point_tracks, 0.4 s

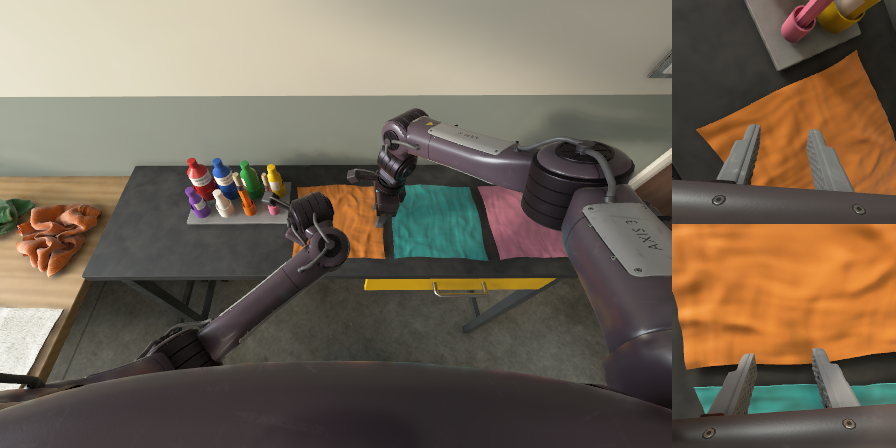R 116 -25 803, -7 54 84, 0 -84 54, 48. L -79 0 742, -17 9 98, 50 -85 17, 41. Base. Head 0 57. Camera 1568, 0 -54 -84
0: (387.1, 185.6, 0.702)
1: (378.4, 224.5, 0.784)
2: (376.4, 203.7, 0.821)
10: (307.1, 217.7, 0.625)
11: (309.7, 212.8, 0.747)
12: (297.3, 233.3, 0.737)
base: (0.000, 0.000, 0.000)
head: (0.000, 1.002)

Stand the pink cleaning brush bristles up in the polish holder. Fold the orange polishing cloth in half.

0: (379.4, 183.7, 0.718)
1: (375.0, 221.9, 0.801)
2: (373.2, 201.6, 0.838)
10: (303.4, 202.8, 0.651)
11: (305.5, 207.0, 0.775)
12: (297.7, 230.0, 0.755)
head: (0.001, 1.001)
